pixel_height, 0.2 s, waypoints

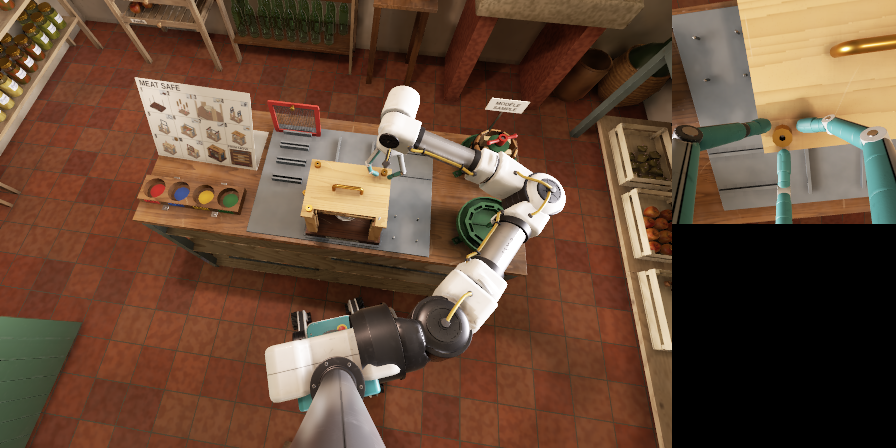R 152 867 512, 0 100 0, -70 1 72, 33, tips 0 -23 200, 20 11 199, -20 11 199. Base. Camera 1082, 0 93 36, 100 0 0

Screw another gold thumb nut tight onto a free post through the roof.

R383171214499424500500t500500500i500500500m500500500 B500500500
